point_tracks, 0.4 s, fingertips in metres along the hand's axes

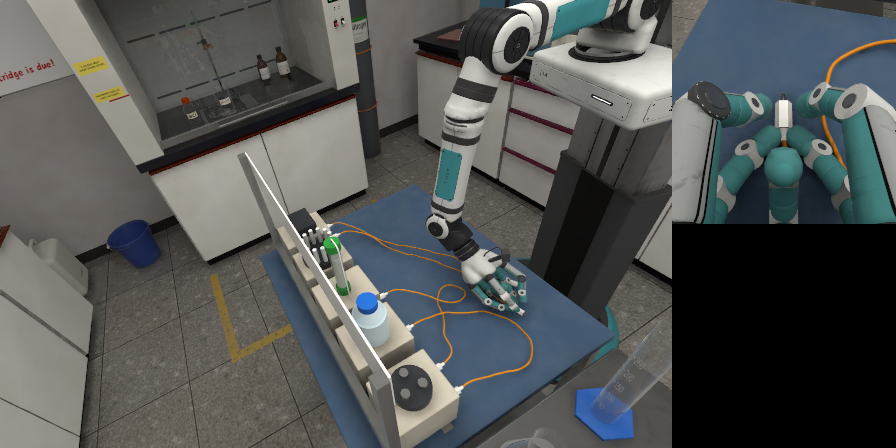R 423 193 829, 61 78 -13, -63 58 51, 23, tips 0 -28 146, 27 -9 147, 6 8 147, 12 -17 93, -10 -3 146. Base. Camera 775, -18 -73 -66
0: (477.0, 263.1, 0.844)
1: (517.8, 298.5, 0.817)
2: (501.8, 306.6, 0.840)
3 thumb: (0.000, -0.028, 0.146)
4 index: (0.027, -0.009, 0.147)
5 middle: (0.006, 0.008, 0.147)
6 ring: (0.012, -0.017, 0.093)
7 little: (-0.010, -0.003, 0.146)
base: (0.000, 0.000, 0.000)

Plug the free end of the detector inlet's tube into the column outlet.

0: (477.6, 260.8, 0.837)
1: (518.6, 296.5, 0.811)
2: (502.7, 304.6, 0.833)
4 index: (0.027, -0.009, 0.146)
5 middle: (0.001, 0.008, 0.146)
7 little: (-0.009, 0.001, 0.145)
